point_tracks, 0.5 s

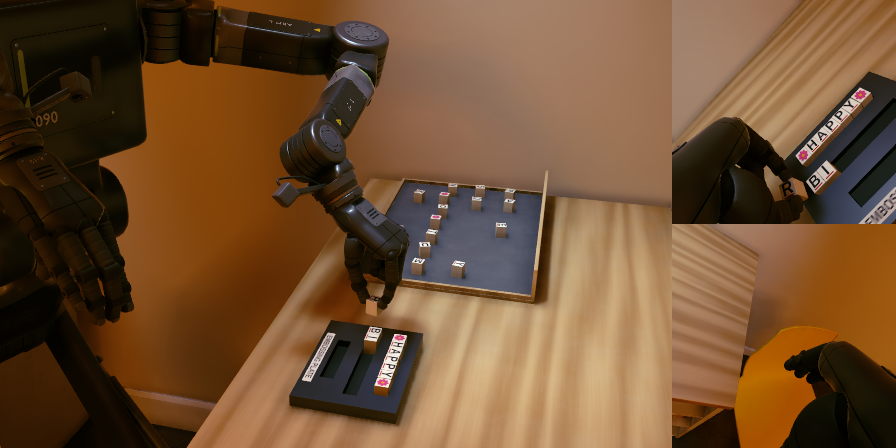R -252 61 788, 0 91 41, 81 24 -54, 96, tips 15 -12 123, 21 106 124, 4 106 125, -13 107 122, -28 104 102. L 55 103 1115, 2 92 40, -87 -18 46, 5, tips 15 -31 124, 16 -59 125, 7 -45 63, -10 -42 56, -22 -42 51. Base. Camera 619, 0 -91 -41
0: (63.6, 170.0, 0.739)
1: (44.1, 268.2, 0.819)
2: (118.7, 301.8, 0.756)
3: (0.015, -0.012, 0.123)
4: (0.021, 0.106, 0.124)
5: (0.004, 0.106, 0.125)
6: (-0.013, 0.107, 0.122)
7: (-0.028, 0.104, 0.102)
10: (374.6, 217.7, 1.067)
11: (366.2, 294.7, 1.121)
12: (382.4, 298.8, 1.109)
13: (0.015, -0.031, 0.124)
14: (0.016, -0.059, 0.125)
15: (0.007, -0.045, 0.063)
16: (-0.010, -0.042, 0.056)
17: (-0.022, -0.042, 0.051)
base: (0.000, 0.000, 0.000)

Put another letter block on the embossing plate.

0: (63.1, 170.3, 0.738)
1: (43.7, 268.7, 0.818)
2: (118.3, 302.3, 0.756)
10: (352.2, 245.0, 1.025)
11: (360.4, 326.7, 1.071)
12: (374.7, 326.4, 1.064)
13: (0.017, -0.045, 0.120)
14: (0.018, -0.046, 0.121)
